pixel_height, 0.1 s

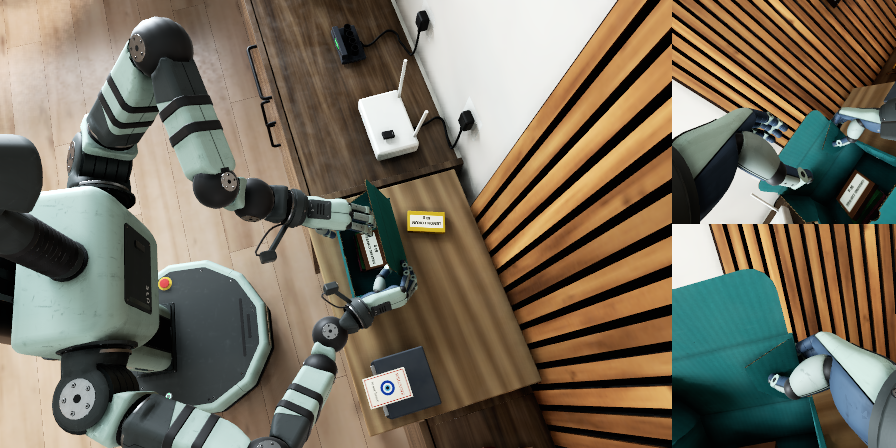R 133 991 258, 31 31 90, 93 -31 -21, 6, tips 12 30 103, 18 47 104, 4 50 105, -10 58 102. L 28 864 287, 42 91 0, -91 42 3, 62, tips 12 -2 104, 18 -76 105, 4 -77 105, -10 -77 103. Base. Camera 1135, 0 94 33, 100 0 0

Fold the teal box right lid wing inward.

R392266137505493497501t500499501i500498499m500499499r500501501 L349231271500500500501t500500500m500500500r500500500 B500500500
